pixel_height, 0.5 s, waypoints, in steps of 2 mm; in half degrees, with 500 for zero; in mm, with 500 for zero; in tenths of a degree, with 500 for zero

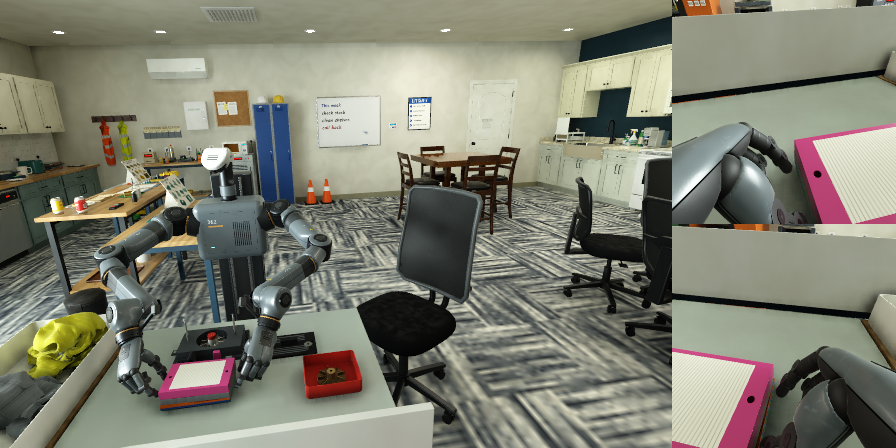R -496 653 774, 52 85 4, -2 7 -100, 27, tips 18 16 123, 26 76 125, 6 44 75, -13 40 67. L -279 653 800, -52 85 -8, -24 -5 97, 28, tips 18 -16 124, 26 -76 125, 6 -44 75, -13 -40 67. Base. Camera 1491, -1 28 96, 100 4 0

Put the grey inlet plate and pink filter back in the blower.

R157385417501500500501t499500500i500499500m500500500r500500500 L240376417500500500501t499500500i500500500m500500500r500500500
